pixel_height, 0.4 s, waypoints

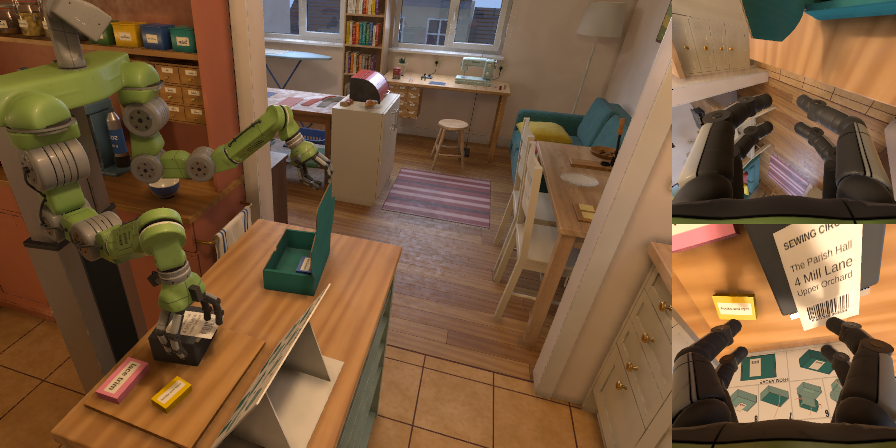R -285 683 673, 13 99 -5, 46 -1 89, 94, tips 19 -55 147, 18 55 147, -18 54 147, -18 -55 147. L -27 610 1311, 57 82 -9, -81 57 13, 26, tips 19 21 147, 18 -21 147, -18 -21 147, -18 21 147. Base. Camera 808, 2 51 86, 100 -3 0

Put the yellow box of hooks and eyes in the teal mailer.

R166364106499507500499t500499500i500500500m500501500r500499500 L322180199500500500501t500500501i500500500m500500500r500500500 B500500500
